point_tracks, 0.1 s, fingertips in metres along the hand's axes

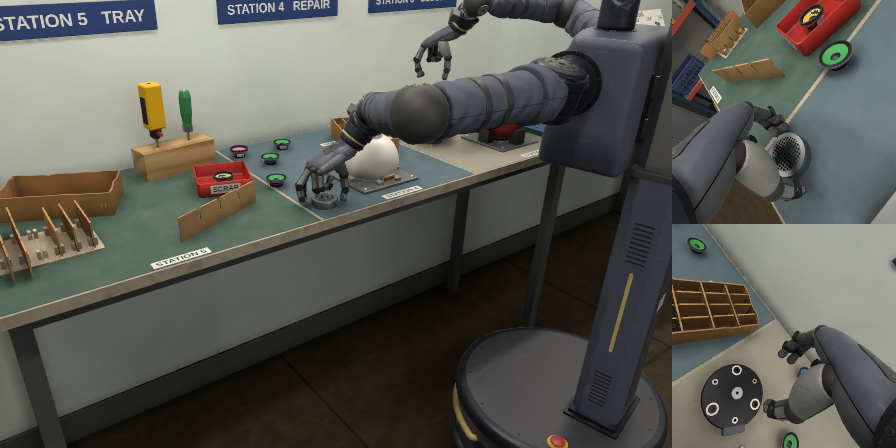R 274 -427 1603, 0 90 44, -84 -25 49, 57, tips 15 10 125, 24 83 126, 6 83 125, -10 40 66, -21 39 60. L -26 -59 1251, 0 89 45, 98 -10 20, 69, tips 15 -5 124, 24 -89 126, 6 -89 125, -10 -40 66, -22 -40 59. Base. Camera 522, 1 -90 -45
0: (435.0, 28.4, 1.550)
1: (444.2, 74.3, 1.584)
2: (419.1, 71.2, 1.622)
3 thumb: (0.015, 0.010, 0.125)
4 index: (0.024, 0.083, 0.126)
5 middle: (0.006, 0.083, 0.125)
6 ring: (-0.010, 0.040, 0.066)
7 little: (-0.021, 0.039, 0.060)
10: (323.1, 144.6, 1.198)
11: (343.0, 194.6, 1.260)
12: (303.6, 198.1, 1.242)
13 thumb: (0.015, -0.005, 0.124)
14 index: (0.024, -0.089, 0.126)
15 middle: (0.006, -0.089, 0.125)
16 ring: (-0.010, -0.040, 0.066)
17 little: (-0.022, -0.040, 0.059)
base: (0.000, 0.000, 0.000)

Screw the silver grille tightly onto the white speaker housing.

0: (435.0, 28.4, 1.550)
1: (444.3, 74.3, 1.584)
2: (419.1, 71.2, 1.622)
3 thumb: (0.015, 0.011, 0.125)
10: (323.1, 144.5, 1.198)
11: (341.7, 194.6, 1.260)
12: (305.0, 197.9, 1.243)
13 thumb: (0.015, -0.011, 0.124)
14 index: (0.024, -0.086, 0.126)
15 middle: (0.006, -0.084, 0.125)
